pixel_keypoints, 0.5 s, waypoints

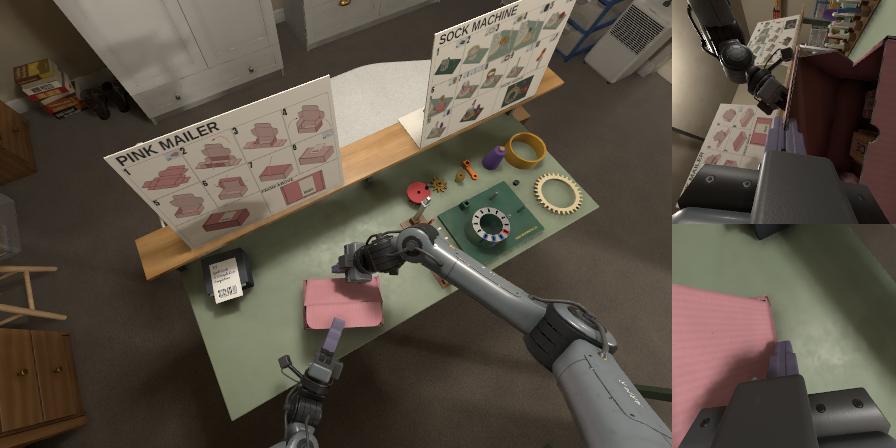R 5 124 842, -50 28 82, -3 -95 31, 0. L 5 243 748, 38 -90 21, -1 23 97, 6. Base. Head 0 68. Camera 944, 0 -37 -93

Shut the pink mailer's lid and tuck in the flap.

R521560506497576506497567506 L482721500501647495501648505 B500500500 E500500
